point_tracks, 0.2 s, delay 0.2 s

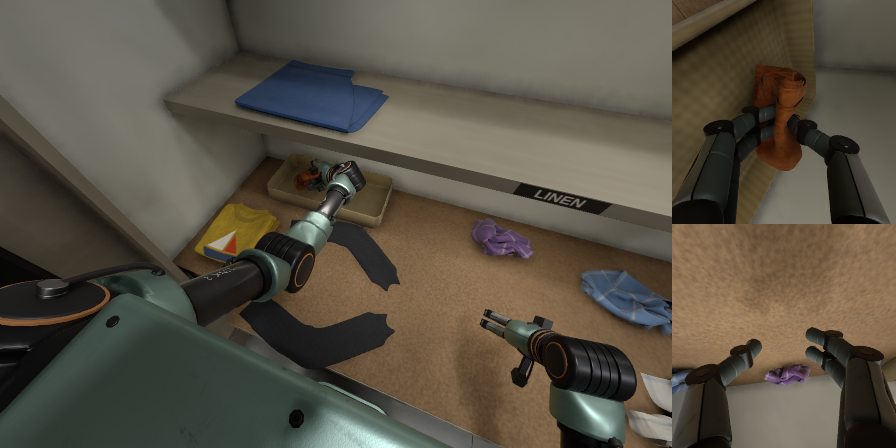R 384 235 574, 18 17 97, -89 -39 24, 49, tips 0 -34 146, 12 32 146, -12 32 146. L -76 -172 888, -49 -20 85, -32 -87 -39, 9, tips 0 11 145, 12 -15 146, -12 -15 146. Base. Head 22 52. Camera 1480, 0 -61 -79
0: (535.3, 341.5, 0.458)
1: (520.7, 334.0, 0.566)
2: (488.9, 319.2, 0.582)
3: (0.000, -0.034, 0.146)
4: (0.012, 0.032, 0.146)
5: (-0.012, 0.032, 0.146)
10: (329.3, 175.3, 0.786)
11: (311.8, 170.0, 0.882)
12: (314.7, 177.8, 0.893)
13: (0.000, 0.011, 0.145)
14: (0.012, -0.015, 0.146)
15: (-0.012, -0.015, 0.146)
base: (0.000, 0.000, 0.000)
head: (0.382, 0.908)

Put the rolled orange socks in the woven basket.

0: (535.3, 341.4, 0.458)
1: (520.6, 334.0, 0.566)
2: (488.8, 319.2, 0.582)
5: (-0.012, 0.033, 0.146)
10: (326.3, 175.0, 0.802)
11: (310.1, 171.6, 0.901)
12: (312.2, 176.9, 0.909)
13: (0.000, -0.012, 0.131)
14: (0.012, 0.004, 0.138)
15: (-0.012, 0.006, 0.137)
